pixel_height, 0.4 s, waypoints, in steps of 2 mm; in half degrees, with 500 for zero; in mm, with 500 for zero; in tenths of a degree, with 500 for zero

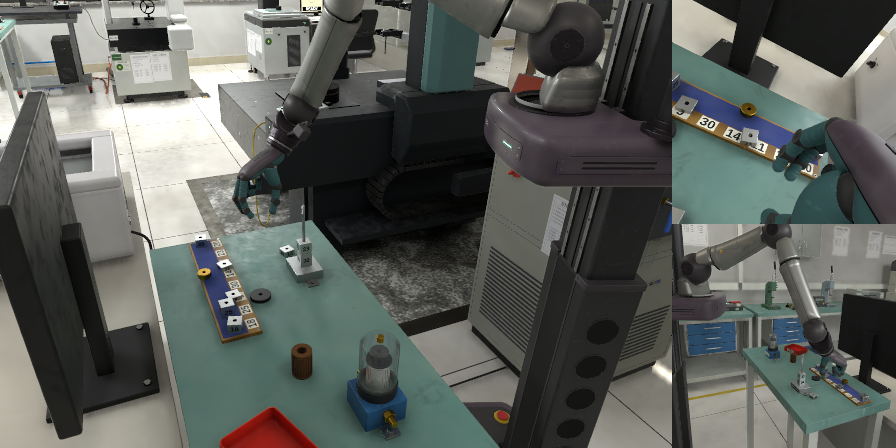R -157 499 995, 8 98 -19, -95 2 -33, 34, tips 15 22 124, 24 72 125, 6 71 126, -10 40 66, -21 39 60. Base. Camera 1455, 1 47 88, 100 -1 0

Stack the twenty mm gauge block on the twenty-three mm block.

R208214469514504506499t500499500i500500500m500500500r500500500l500500500 B500500500
